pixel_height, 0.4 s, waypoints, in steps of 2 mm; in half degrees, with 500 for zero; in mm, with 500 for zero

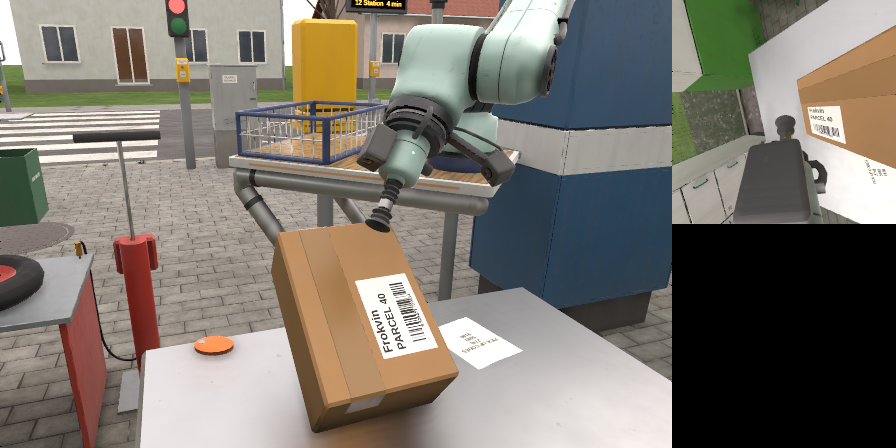R 39 145 422, -37 71 -59, -30 51 81, 40. Camera 1215, 0 32 95, 100 -1 0

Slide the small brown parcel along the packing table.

R274246514494482454500
